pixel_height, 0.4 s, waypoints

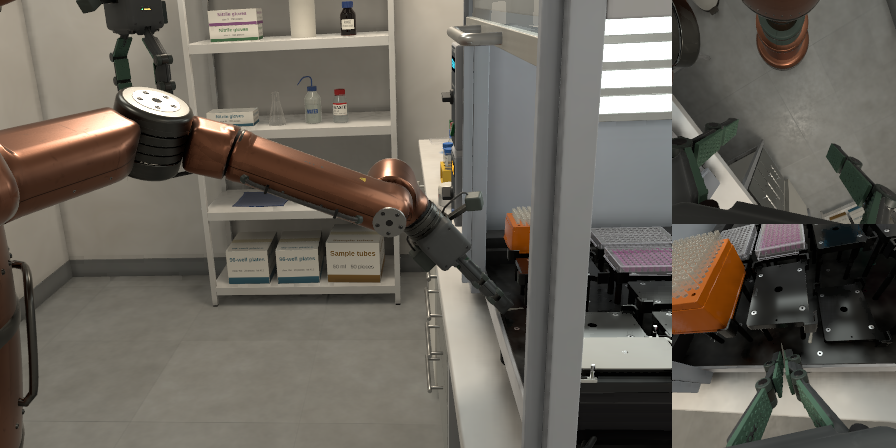R 240 474 1016, 65 76 9, 14 -1 -99, 5. L -322 150 1133, 0 100 0, -65 0 76, 138. Camera 498, -2 31 95, 100 5 0

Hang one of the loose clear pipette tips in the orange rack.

R482266074452443492501 L145105349
